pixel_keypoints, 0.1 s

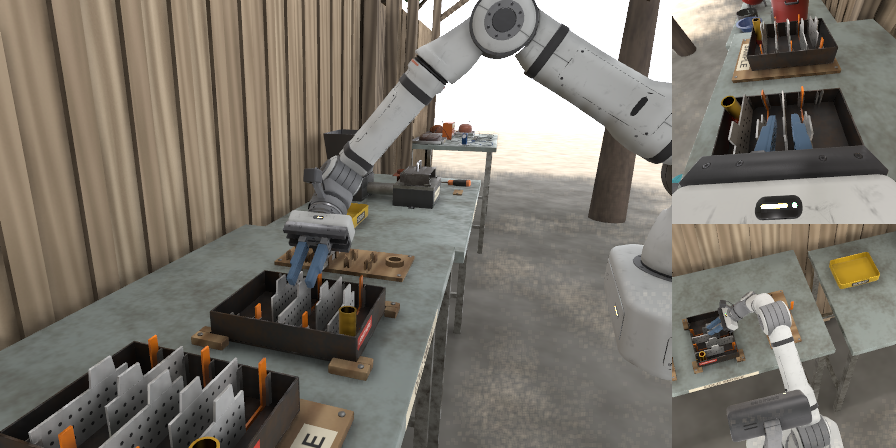R -55 86 728, -27 76 -58, -94 -9 32, 21. Base. Camera 372, 0 -96 -28

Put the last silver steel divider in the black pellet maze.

R490470516480553517457550517
